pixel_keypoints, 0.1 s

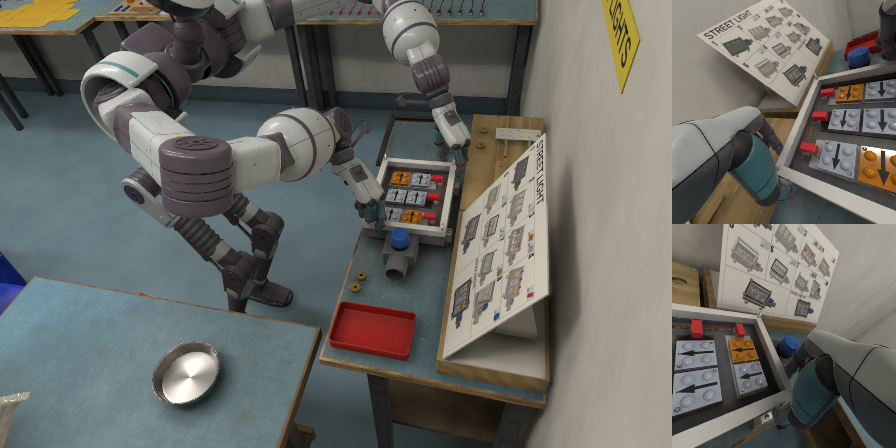R 88 -13 1240, 13 71 69, 48 56 -67, 27, tips 18 25 153, 22 91 154, 9 54 80. L 318 -161 1345, 14 71 69, -49 -56 67, 26, tips 18 -26 153, 22 -90 154, 8 -54 81. Base. Camera 1769, -12 -69 -71

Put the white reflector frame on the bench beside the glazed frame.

R529430495530480491537491499t508519497i503480496m500501498 L613354493609405490615413497t507481497i503519496m500500499 B500500500
